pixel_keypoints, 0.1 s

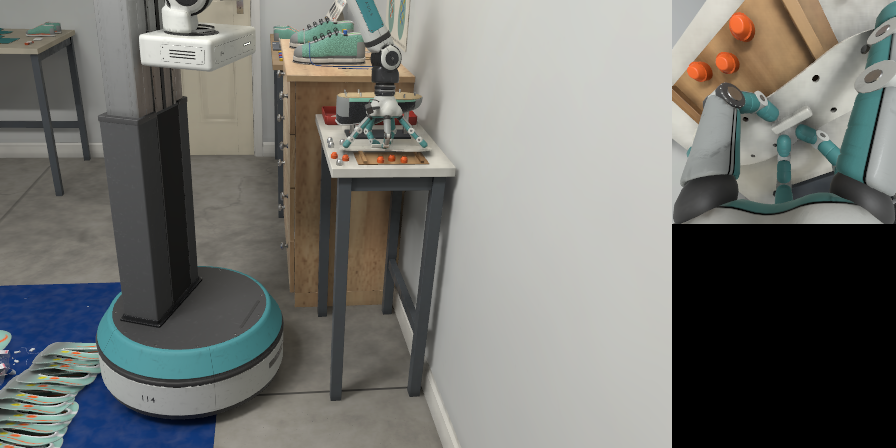R 137 -222 1742, -1 96 26, -11 -26 96, 30, tips 0 -23 132, 113 -36 129, 13 18 132, -14 19 132, -113 -37 129. Camera 1379, 3 -90 -43

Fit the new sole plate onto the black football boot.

R547323500547387503544384497t500507500i500500500m496494500r504494500l500500500
